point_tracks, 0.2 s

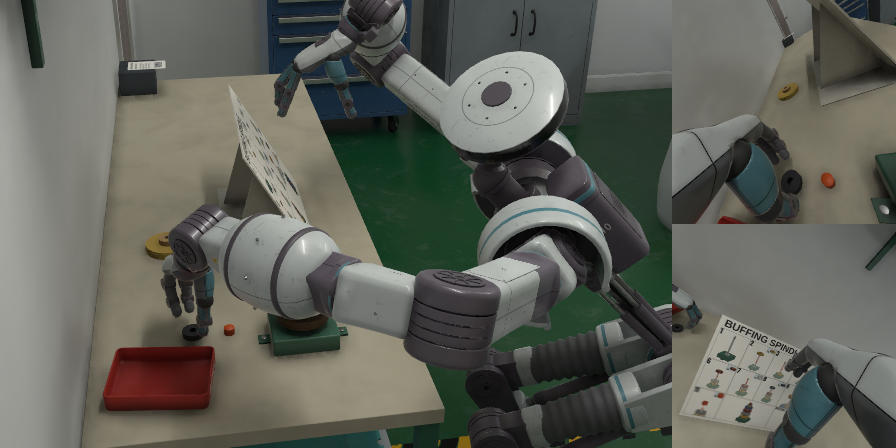R -40 -238 1875, 0 88 47, -100 -5 8, 119, tips 21 -14 152, 30 130 154, 6 130 154. L -259 165 1630, 0 88 47, 57 39 -73, 58, tips 21 -20 153, 34 -97 154, 9 -99 154. Camera 961, 0 -88 -47
0: (315.4, 52.1, 1.818)
1: (349.0, 109.5, 1.869)
2: (282.5, 107.0, 1.880)
3: (0.021, -0.014, 0.152)
4: (0.030, 0.130, 0.154)
5: (0.006, 0.130, 0.154)
10: (186.3, 257.3, 1.573)
11: (201.5, 324.9, 1.601)
12: (181.9, 304.9, 1.658)
13: (0.021, -0.020, 0.153)
14: (0.034, -0.097, 0.154)
15: (0.009, -0.099, 0.154)

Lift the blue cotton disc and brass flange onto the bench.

0: (315.2, 52.2, 1.818)
1: (348.9, 109.7, 1.869)
2: (282.3, 107.1, 1.880)
3: (0.021, -0.013, 0.152)
10: (186.0, 254.7, 1.571)
11: (201.2, 322.3, 1.599)
12: (181.9, 302.8, 1.655)
14: (0.034, -0.096, 0.154)
15: (0.009, -0.097, 0.154)
